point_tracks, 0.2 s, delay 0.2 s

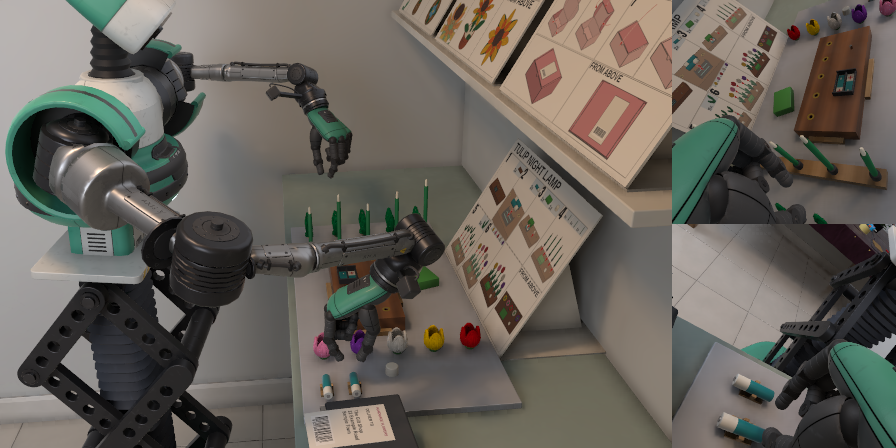R 22 207 1141, 2 91 40, -100 -1 6, 9, tips 16 30 123, 16 63 125, 6 44 74, -10 40 65, -21 39 59. L -22 -119 1601, -4 94 34, -68 -27 68, 8, tips 15 -29 124, 15 -62 125, 6 -44 74, -10 -40 66, -22 -39 59. Base. Camera 723, -2 -91 -40
0: (348.5, 286.6, 1.092)
1: (358.1, 353.0, 1.140)
2: (340.1, 352.7, 1.142)
3: (0.016, 0.030, 0.123)
4: (0.016, 0.063, 0.125)
5: (0.006, 0.044, 0.074)
6: (-0.010, 0.040, 0.065)
7: (-0.021, 0.039, 0.059)
10: (327.1, 116.8, 1.560)
11: (321.1, 168.5, 1.611)
12: (329.6, 171.4, 1.592)
13: (0.015, -0.029, 0.124)
14: (0.015, -0.062, 0.125)
15: (0.006, -0.044, 0.074)
16: (-0.010, -0.040, 0.066)
17: (-0.022, -0.039, 0.059)
base: (0.000, 0.000, 0.000)

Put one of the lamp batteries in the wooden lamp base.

0: (350.1, 292.3, 1.098)
1: (362.3, 357.1, 1.148)
2: (340.4, 358.7, 1.146)
3: (0.015, 0.026, 0.124)
4: (0.015, 0.068, 0.125)
5: (0.006, 0.044, 0.075)
6: (-0.010, 0.040, 0.066)
7: (-0.021, 0.040, 0.059)
10: (326.8, 116.8, 1.560)
11: (320.2, 168.4, 1.612)
12: (329.9, 171.6, 1.590)
13: (0.015, -0.027, 0.125)
14: (0.015, -0.066, 0.125)
15: (0.006, -0.043, 0.075)
16: (-0.010, -0.041, 0.066)
17: (-0.022, -0.039, 0.060)
